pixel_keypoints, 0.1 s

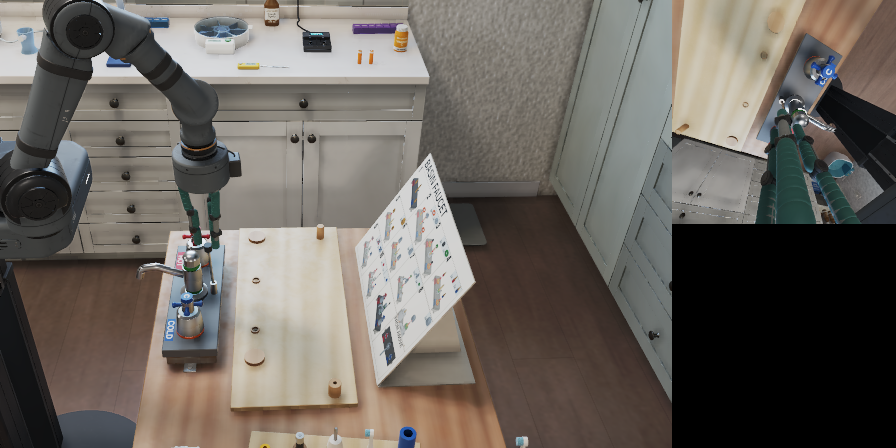R -249 25 1438, -2 78 62, -30 59 -75, 27. Base. Camera 1093, 4 -80 -60

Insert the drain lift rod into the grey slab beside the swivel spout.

R373427482383493483373514483 B500500500
